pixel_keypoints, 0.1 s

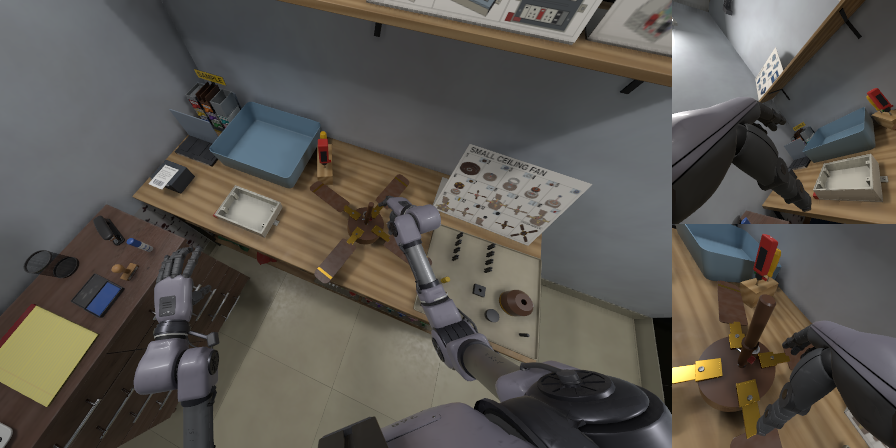R 193 -24 851, -13 42 90, -16 -90 40, 96, tips 15 -12 123, 26 106 124, 5 106 125, -16 105 122, -39 99 105. L -355 121 588, -10 -35 93, 10 93 36, 96, tips 15 12 123, 26 -105 124, 5 -106 125, -16 -106 122, -40 -102 103. Base. Head -18 66. Camera 915, 0 -41 -91

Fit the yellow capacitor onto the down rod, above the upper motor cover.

R562466499554511498547470499t500508501i500496501m500496500r500497500l500498501 Lt500500500i500500500m500500500 B500500500 E501500
